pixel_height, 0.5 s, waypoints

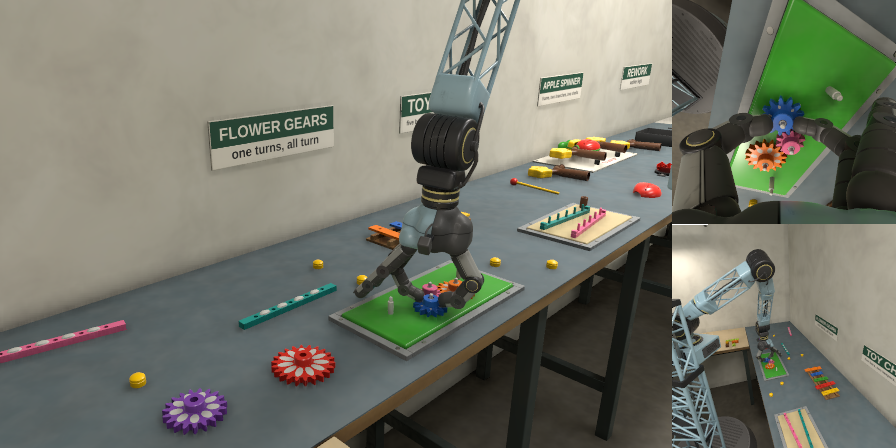R 160 448 868, -3 100 1, -91 -3 41, 24, tips 0 -26 158, 30 117 164, 0 21 161, -30 111 168. Base. Camera 478, 0 33 94, 100 0 0

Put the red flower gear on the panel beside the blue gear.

R427284063501504502512t500494500i500505496m500506499r500508495
